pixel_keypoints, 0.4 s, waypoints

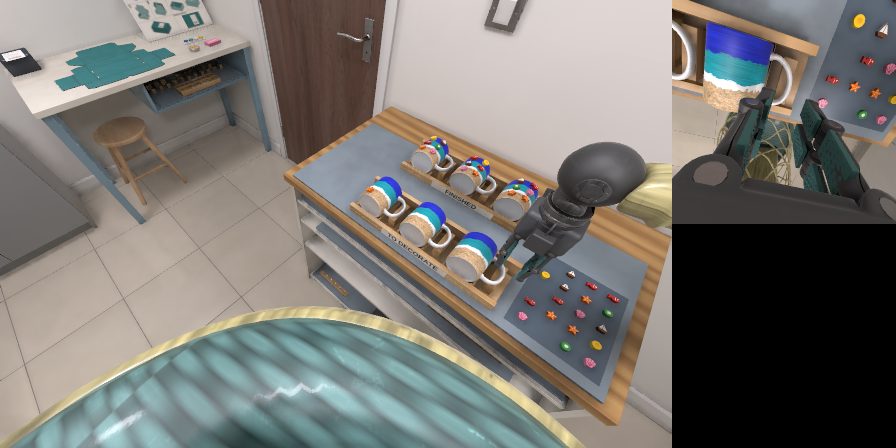R 364 77 556, 3 62 78, 72 53 -45, 32. Base. Camera 1438, 0 -61 -80

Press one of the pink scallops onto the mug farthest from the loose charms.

R738568530685596527711621532 B500500500
